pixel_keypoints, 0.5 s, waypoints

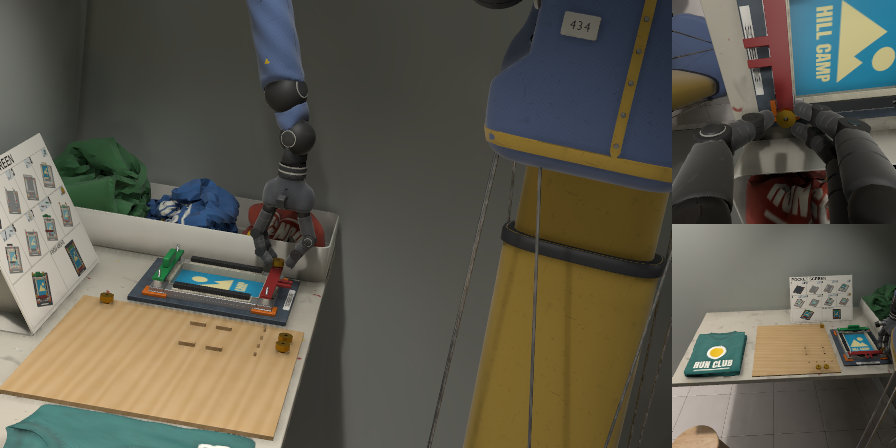R -119 69 2290, -15 95 28, -96 -20 19, 23, tips 0 -24 177, 15 22 179, -15 21 179. Camera 803, 15 -95 -28

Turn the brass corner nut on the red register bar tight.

R450467501454547507433546495t500500500i500501500m500501500
